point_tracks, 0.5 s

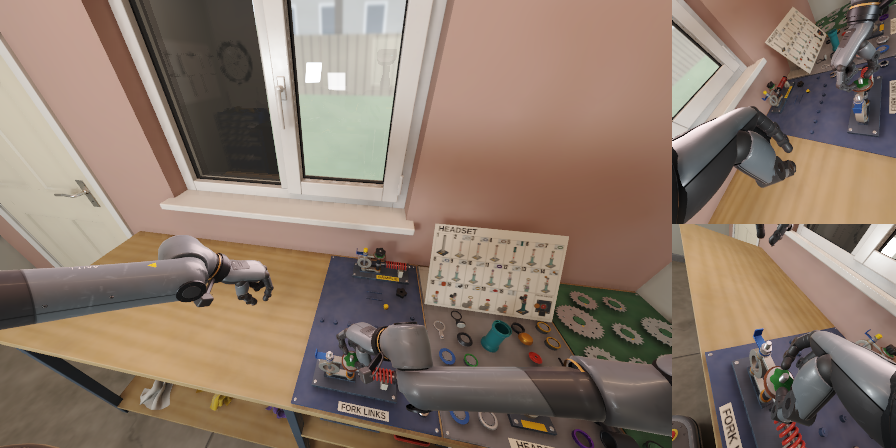R 41 346 575, -15 88 46, -49 -47 73, 15, tips 17 24 108, 26 67 109, 6 45 64, -13 42 57. L -201 192 585, 1 81 58, -78 37 -50, 3, tips 17 -32 123, 25 -60 125, 6 -44 75, -13 -40 66. Base. Camera 727, 0 -81 -58
0: (360.5, 326.8, 0.520)
1: (355.0, 364.2, 0.562)
2: (347.5, 351.8, 0.588)
3: (0.017, 0.024, 0.108)
4: (0.026, 0.067, 0.109)
5: (0.006, 0.045, 0.064)
6: (-0.013, 0.042, 0.057)
10: (247.1, 263.9, 0.516)
11: (253.7, 298.7, 0.580)
12: (262.2, 294.0, 0.591)
13: (0.017, -0.032, 0.123)
14: (0.025, -0.060, 0.125)
15: (0.006, -0.044, 0.075)
16: (-0.013, -0.040, 0.066)
base: (0.000, 0.000, 0.000)

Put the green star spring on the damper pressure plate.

0: (360.2, 327.5, 0.522)
1: (354.6, 364.2, 0.565)
2: (347.8, 352.9, 0.589)
3: (0.016, 0.024, 0.108)
4: (0.026, 0.066, 0.109)
5: (0.006, 0.044, 0.064)
6: (-0.013, 0.041, 0.057)
10: (247.1, 263.9, 0.515)
11: (253.6, 298.8, 0.579)
12: (262.3, 294.0, 0.591)
13: (0.017, -0.033, 0.123)
